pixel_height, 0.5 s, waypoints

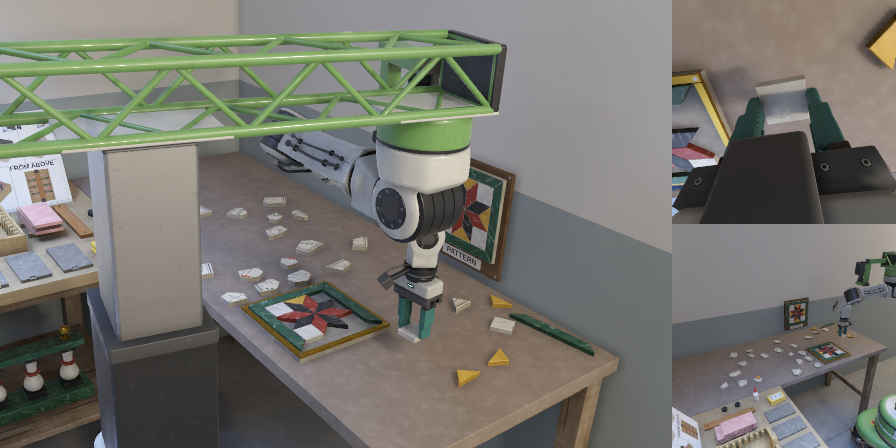R 208 823 1370, 0 100 0, 66 0 -75, 48. Base. Camera 897, 2 40 92, 100 -5 0

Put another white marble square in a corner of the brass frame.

R368308070501505500490 B500500500
